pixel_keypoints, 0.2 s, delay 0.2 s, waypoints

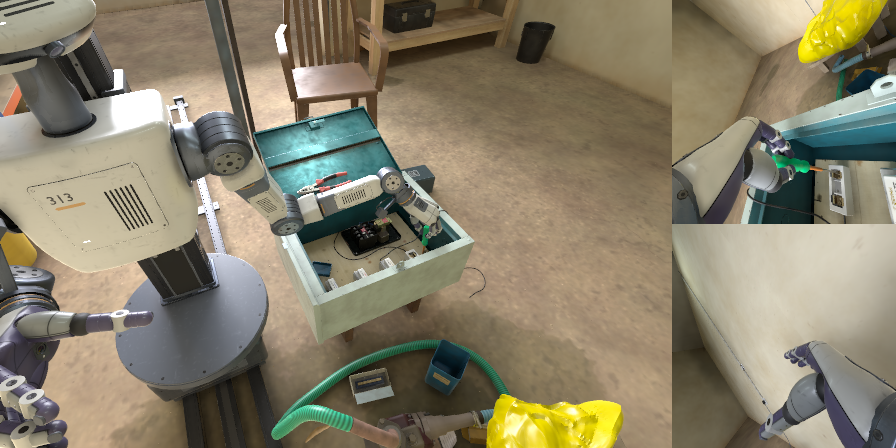R -209 120 305, 100 2 -7, -7 36 -93, 96, tips 15 -12 123, 21 106 124, 4 106 125, -13 107 122, -28 104 102. L 285 27 1093, 26 58 77, -82 -28 49, 9, tips 15 -33 124, 23 -54 124, 7 -60 126, -10 -43 56, -22 -41 51. Base. Camera 1200, -2 -70 -71

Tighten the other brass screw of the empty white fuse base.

R145691498 L589483490585513494590513504t500490497i500502499m499507497r500500501l500500500 B500500500
